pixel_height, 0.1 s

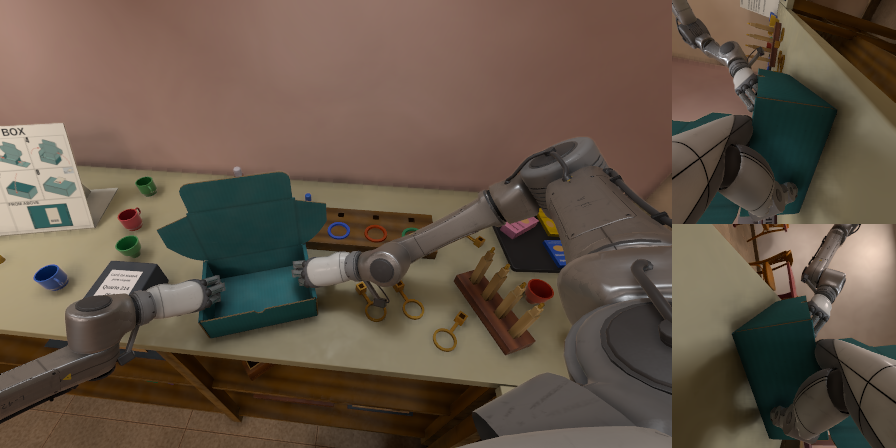R -66 642 444, -37 71 59, -92 -19 -34, 4, tips 17 42 133, 25 62 135, 6 63 135, -12 65 131. L -304 641 387, 2 72 69, -98 15 -13, 4, tips 17 -42 132, 24 -62 134, 6 -63 134, -11 -64 131. Base. Head -22 46. Camera 674, 0 72 69, 100 0 0

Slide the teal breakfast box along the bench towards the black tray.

R309273030502498500496t502510496i499495498m500497498r500498499 L208291032502503499496t501489496i499506498m500503499r500502499 B500500500
